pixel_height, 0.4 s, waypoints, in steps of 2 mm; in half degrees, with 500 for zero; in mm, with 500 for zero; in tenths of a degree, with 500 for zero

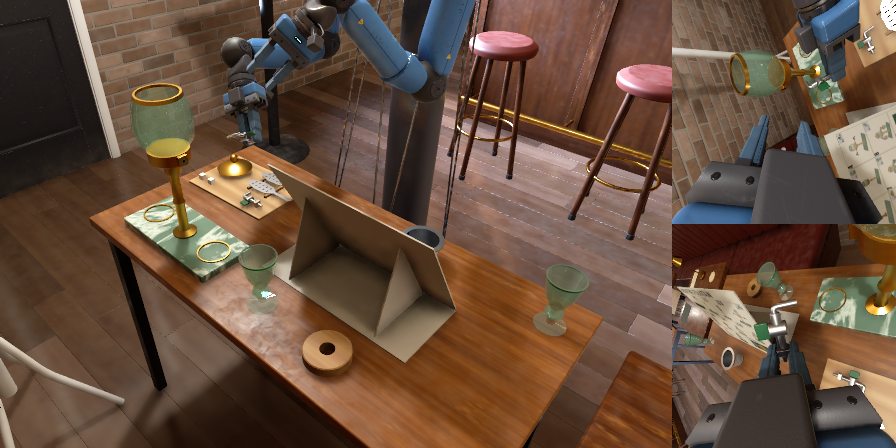R -191 562 1102, 21 68 -71, -88 44 17, 17. L -149 386 1042, -70 70 -16, 70 71 4, 42. Base. Camera 1551, 1 59 80, 100 -2 0

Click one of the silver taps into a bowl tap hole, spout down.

R257131509487468510491 L274083574474523502500 B500500500
